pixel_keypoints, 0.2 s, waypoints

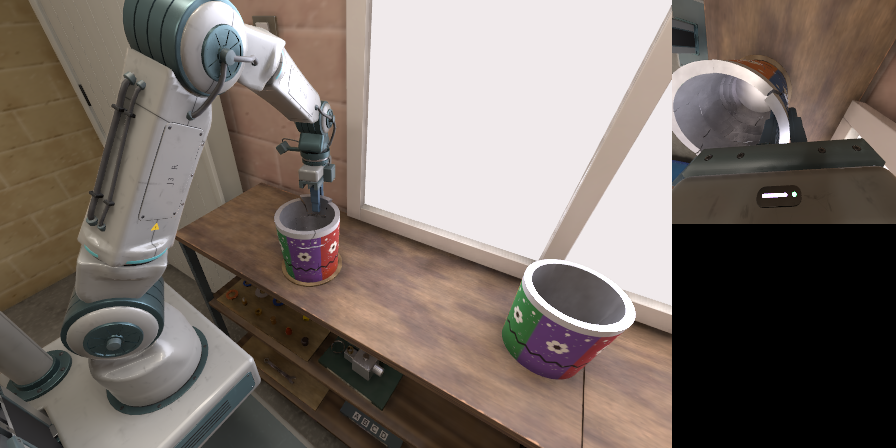R -48 -49 787, 1 83 56, 28 -54 80, 13. Camera 579, -2 -80 -60

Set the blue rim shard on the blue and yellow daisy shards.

R479409502480476508482471496
